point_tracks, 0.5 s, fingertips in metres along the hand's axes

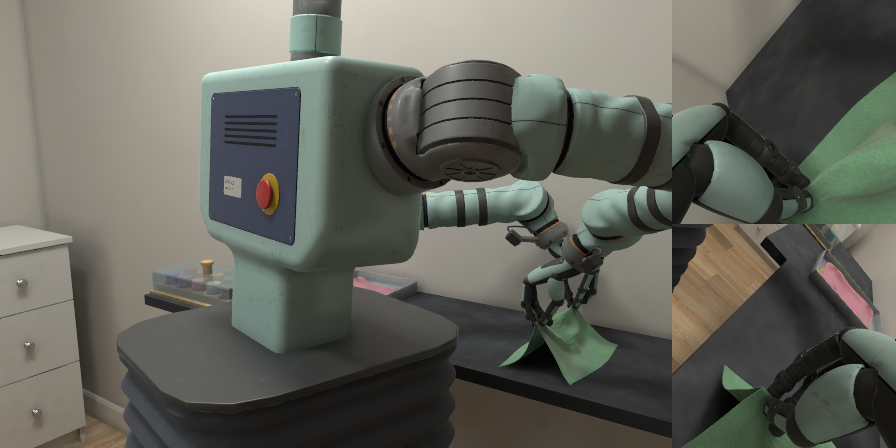R 336 158 1014, 2 98 18, -73 -11 67, 0, tips 14 40 101, 18 50 104, 4 32 102. L 439 143 1135, 4 98 18, -79 -8 60, 0, tips 12 -29 105, 17 -38 104, 3 -37 104. Base. Camera 429, -2 -98 -18
0: (544.5, 248.1, 0.992)
1: (547.6, 321.5, 1.007)
2: (535.9, 318.9, 1.021)
3 thumb: (0.014, 0.040, 0.101)
4 index: (0.018, 0.050, 0.104)
5 middle: (0.004, 0.032, 0.102)
10: (578.2, 237.3, 1.113)
11: (570.5, 301.0, 1.141)
12: (581.8, 302.7, 1.129)
13 thumb: (0.012, -0.029, 0.105)
14 index: (0.017, -0.038, 0.104)
15 middle: (0.003, -0.037, 0.104)
base: (0.000, 0.000, 0.000)

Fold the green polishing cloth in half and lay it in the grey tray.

0: (540.8, 224.6, 0.990)
1: (543.9, 298.5, 1.005)
2: (532.1, 296.2, 1.019)
3 thumb: (0.015, 0.044, 0.099)
4 index: (0.017, 0.044, 0.102)
5 middle: (0.004, 0.033, 0.102)
10: (573.5, 215.4, 1.104)
11: (567.4, 278.7, 1.139)
12: (578.8, 280.1, 1.128)
13 thumb: (0.014, -0.047, 0.098)
14 index: (0.016, -0.027, 0.099)
15 middle: (0.004, -0.033, 0.102)
